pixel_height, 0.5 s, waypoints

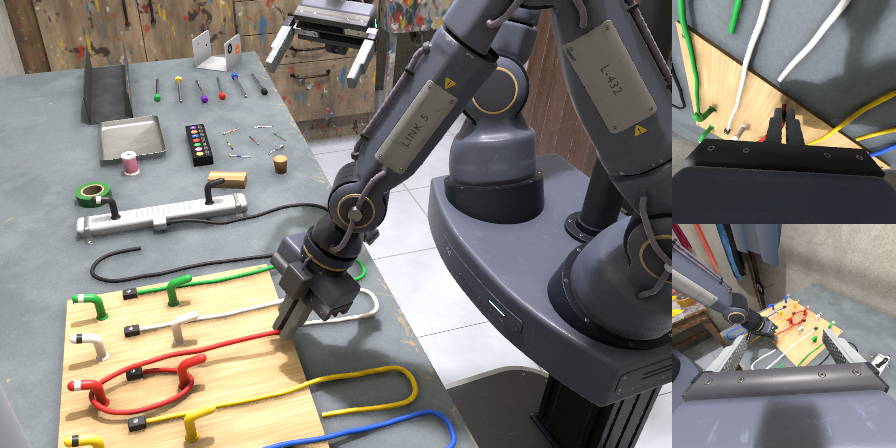R -31 327 833, -34 41 -84, -93 -4 36, 110. L -65 600 611, -42 91 -4, 65 27 -71, 5. Camera 639, 0 58 82, 100 0 0

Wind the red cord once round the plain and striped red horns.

R312069311500500500500 L287330038499501500521
